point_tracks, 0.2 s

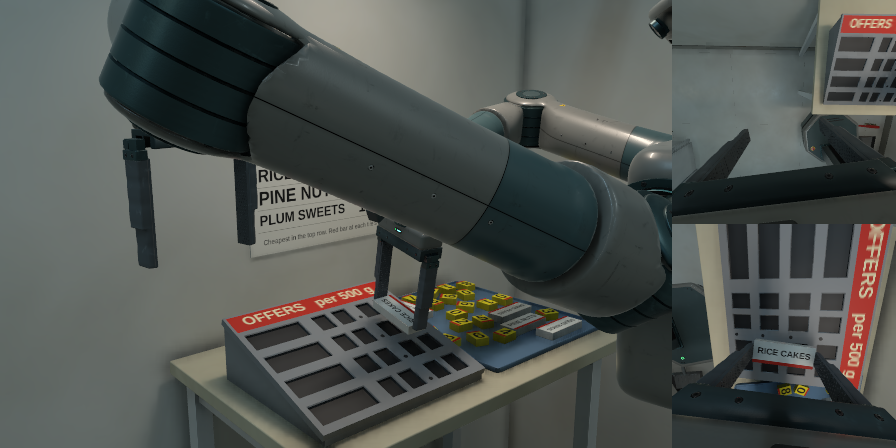R 114 150 1159, -8 94 34, -51 -33 80, 109. L -160 24 760, 2 98 20, 68 -16 72, 128. Base. Camera 510, -2 -98 -20
0: (406.4, 244.7, 1.119)
1: (420.7, 322.8, 1.108)
2: (378.5, 291.8, 1.210)
10: (192.8, 141.3, 0.735)
11: (248.0, 232.9, 0.813)
12: (143.3, 256.1, 0.706)
base: (0.000, 0.000, 0.000)

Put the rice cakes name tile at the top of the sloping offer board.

0: (363.9, 245.8, 1.085)
1: (352.5, 325.7, 1.076)
2: (352.8, 289.7, 1.189)
10: (193.0, 141.3, 0.735)
11: (248.1, 232.8, 0.813)
12: (143.4, 256.0, 0.707)
